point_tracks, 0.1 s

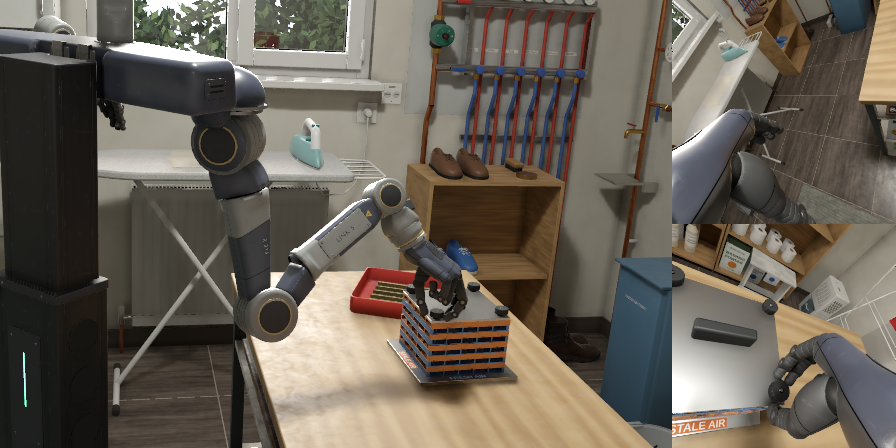R 188 161 1663, -6 96 28, 97 13 -22, 28, tips 14 25 124, 24 68 126, 6 68 125, -10 40 59, -22 40 54. L -524 -215 1995, -6 96 28, -54 20 -82, 96, tips 15 12 123, 21 -106 124, 4 -106 125, -13 -107 122, -28 -104 102. Base. Camera 746, 6 -96 -28
0: (441.9, 248.4, 1.629)
1: (423.0, 307.7, 1.668)
2: (448.7, 311.5, 1.657)
3: (0.014, 0.025, 0.124)
4: (0.024, 0.068, 0.126)
5: (0.006, 0.068, 0.125)
6: (-0.010, 0.040, 0.059)
7: (-0.022, 0.040, 0.054)
10: (100.3, 73.0, 1.962)
11: (80.9, 129.9, 1.947)
12: (119.9, 124.1, 2.042)
13: (0.015, 0.012, 0.123)
14: (0.021, -0.106, 0.124)
15: (0.004, -0.106, 0.125)
16: (-0.013, -0.107, 0.122)
17: (-0.028, -0.104, 0.102)
base: (0.000, 0.000, 0.000)

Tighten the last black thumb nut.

0: (442.2, 248.6, 1.629)
1: (423.3, 309.2, 1.662)
2: (448.8, 310.3, 1.664)
3: (0.015, 0.025, 0.124)
4: (0.024, 0.068, 0.125)
5: (0.006, 0.068, 0.126)
6: (-0.010, 0.040, 0.062)
7: (-0.021, 0.039, 0.058)
